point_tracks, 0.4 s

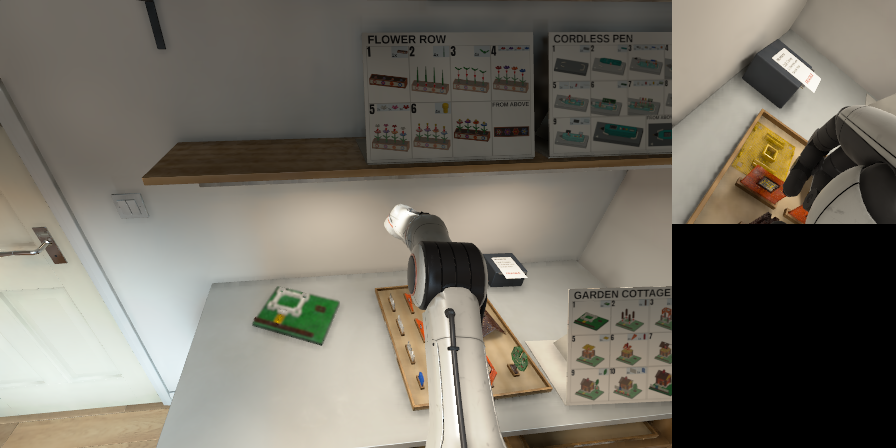R 317 189 1039, 0 84 55, 99 -7 10, 14, tips 24 41 155, 25 92 156, 9 61 105, -14 57 93, -30 56 85. Base. Camera 824, 0 -84 -54
0: (435.9, 251.1, 0.974)
1: (424.6, 279.6, 1.038)
2: (434.4, 278.8, 1.041)
3: (0.024, 0.041, 0.155)
4: (0.025, 0.092, 0.156)
5: (0.009, 0.061, 0.105)
6: (-0.014, 0.057, 0.093)
7: (-0.030, 0.056, 0.085)
base: (0.000, 0.000, 0.000)

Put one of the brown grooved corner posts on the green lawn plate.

0: (433.8, 259.8, 0.990)
1: (422.9, 287.3, 1.054)
2: (432.5, 286.5, 1.057)
3: (0.024, 0.042, 0.155)
4: (0.024, 0.092, 0.156)
6: (-0.014, 0.057, 0.094)
